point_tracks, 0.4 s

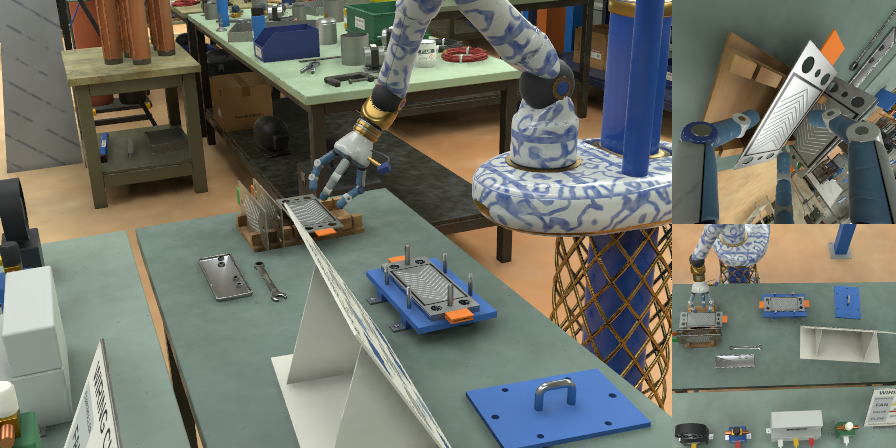R -20 -67 1839, -54 84 10, -77 -44 -47, 63, tips 0 -40 147, 34 19 147, -34 19 146. Base. Camera 703, -5 -93 -37
0: (355.5, 146.5, 1.828)
1: (340.6, 201.3, 1.859)
2: (311.3, 184.1, 1.820)
3: (0.000, -0.040, 0.147)
4: (0.034, 0.019, 0.147)
5: (-0.034, 0.019, 0.146)
base: (0.000, 0.000, 0.000)

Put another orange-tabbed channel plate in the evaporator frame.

0: (318.0, 142.8, 1.783)
1: (338.5, 198.0, 1.845)
2: (278.8, 194.5, 1.791)
3: (0.000, -0.070, 0.147)
4: (0.061, 0.035, 0.147)
5: (-0.061, 0.035, 0.147)
